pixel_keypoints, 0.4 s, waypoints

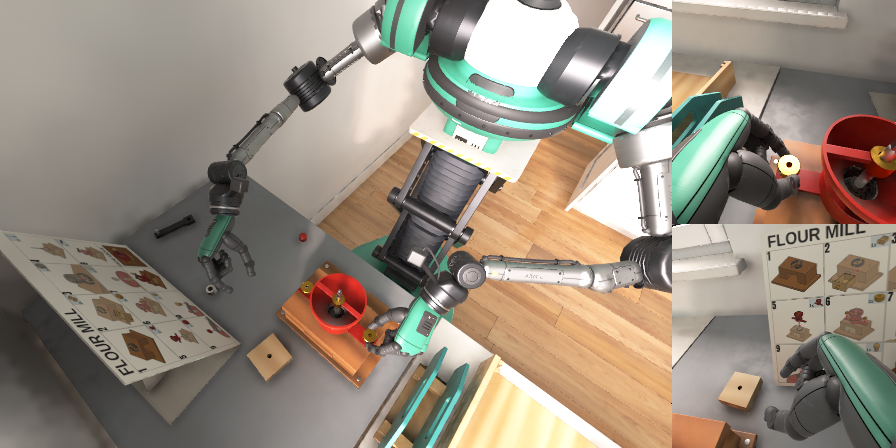R -201 115 679, 46 83 31, -72 55 -42, 23, tips 15 20 124, 15 73 125, 6 43 74, -10 40 66, -21 39 60. L 71 219 645, -64 33 69, 19 -81 56, 10, tips 15 -30 124, 15 -65 125, 7 -45 63, -10 -43 56, -22 -42 51. Base. Camera 775, 5 -57 -82

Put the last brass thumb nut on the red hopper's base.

R369510500410573498395589502t500499500i500501500m500500500r500500500l500500500 L584654506535656501534671510t502484495i503516495m500500500r500501500l501501501 B500500500
